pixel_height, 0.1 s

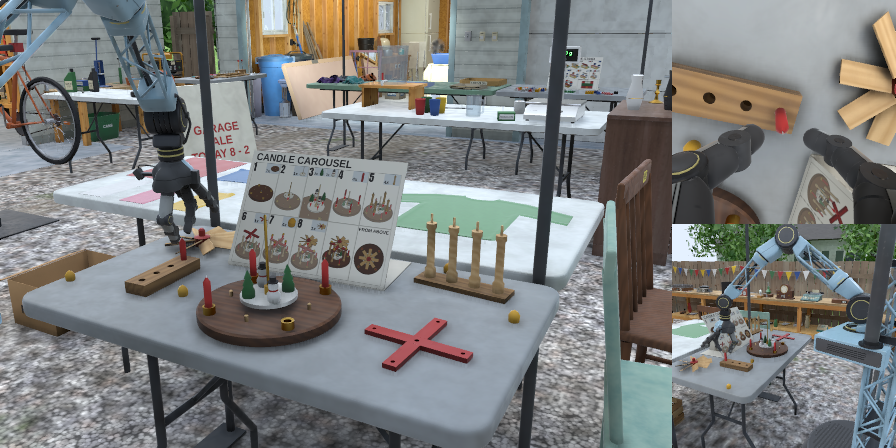R -383 471 1465, 2 100 6, 28 -7 96, 38, tips 0 -32 176, 30 124 157, 0 30 178, -30 125 157. Base. Camera 578, 0 30 95, 100 1 0

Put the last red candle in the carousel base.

R181239079500500500481t500511500i500499501m500490500r500499501 B500500500
